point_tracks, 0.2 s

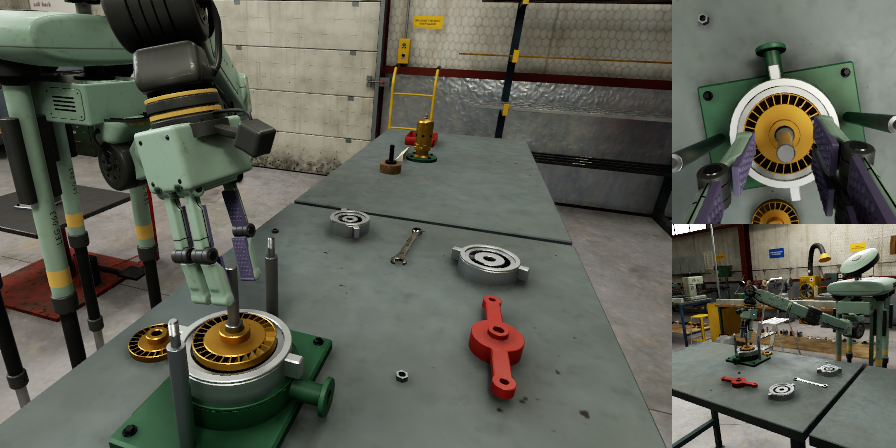R -105 49 423, 18 95 26, -47 31 -83, 43. Base. Camera 359, 4 -92 -38
0: (196.1, 152.7, 0.393)
1: (248.7, 260.8, 0.449)
2: (205.8, 286.9, 0.398)
base: (0.000, 0.000, 0.000)

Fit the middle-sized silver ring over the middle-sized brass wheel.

0: (201.6, 101.5, 0.384)
1: (255.4, 218.3, 0.440)
2: (212.4, 239.4, 0.388)
